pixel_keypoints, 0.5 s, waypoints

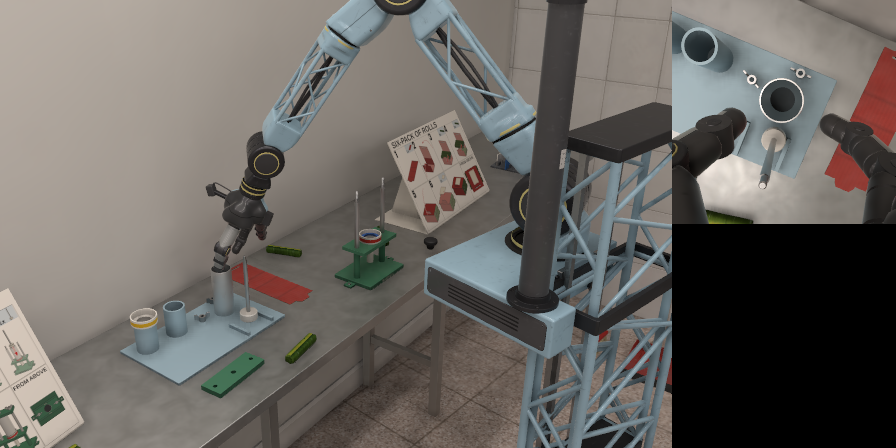R -253 71 1718, -36 80 48, 31 -38 87, 67, tips 0 -47 175, 30 125 157, 0 44 178, -30 123 159. Base. Camera 1729, -1 -91 -42

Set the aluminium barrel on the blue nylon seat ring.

R401509515378581513395555516t500500500i500500500m500500500r500502498 B500500500
